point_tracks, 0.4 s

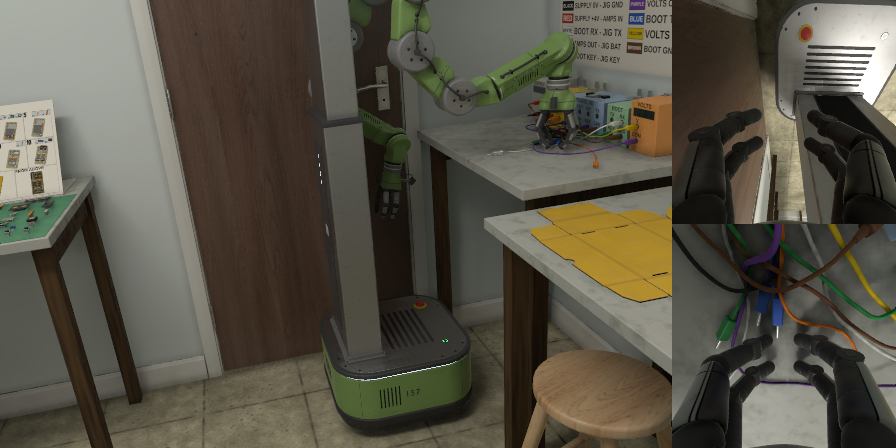R 621 -229 1680, 10 93 34, 83 12 -54, 22, tips 18 -19 147, 18 19 146, -18 19 147, -18 -19 147. L 169 -38 2077, -14 94 30, 19 33 -93, 50, tips 18 33 146, 18 -33 146, -18 -33 146, -18 33 146. Base. Camera 1305, -10 -93 -35
0: (556.9, 98.8, 1.639)
1: (547.9, 141.3, 1.692)
2: (563.4, 141.9, 1.669)
3: (0.018, -0.019, 0.147)
4: (0.018, 0.019, 0.146)
5: (-0.018, 0.019, 0.147)
6: (-0.018, -0.019, 0.147)
10: (389.4, 178.8, 2.041)
11: (386.3, 215.2, 2.045)
12: (381.0, 209.0, 2.110)
13: (0.018, 0.033, 0.146)
14: (0.018, -0.033, 0.146)
15: (-0.018, -0.033, 0.146)
16: (-0.018, 0.033, 0.146)
base: (0.000, 0.000, 0.000)

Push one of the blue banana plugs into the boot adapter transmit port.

0: (556.2, 99.3, 1.654)
1: (547.4, 141.4, 1.708)
2: (562.8, 142.0, 1.684)
3: (0.018, -0.020, 0.147)
5: (-0.018, 0.018, 0.147)
6: (-0.018, -0.020, 0.147)
10: (389.3, 178.8, 2.041)
11: (386.2, 215.2, 2.045)
12: (380.9, 209.0, 2.110)
14: (0.018, -0.033, 0.147)
15: (-0.018, -0.033, 0.147)
16: (-0.018, 0.033, 0.147)
